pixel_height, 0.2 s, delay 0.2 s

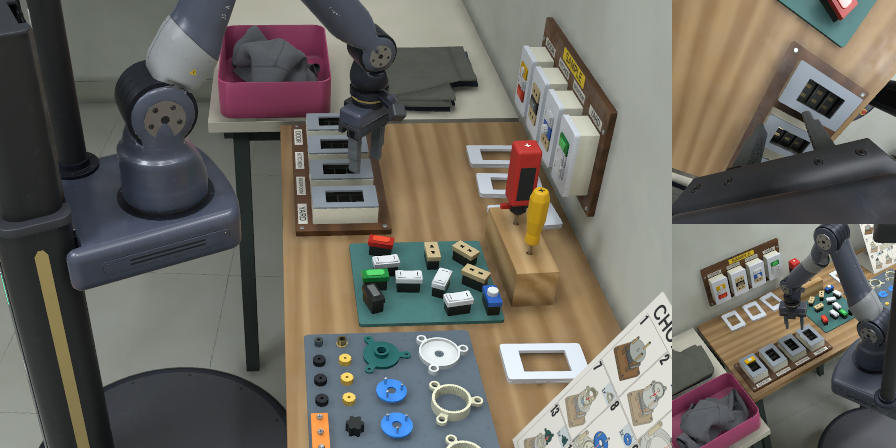R 70 843 1402, -1 100 1, -64 0 -77, 54. Base. Camera 943, 1 58 82, 100 -2 0

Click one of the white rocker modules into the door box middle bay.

R377195099499545501500 B500500500
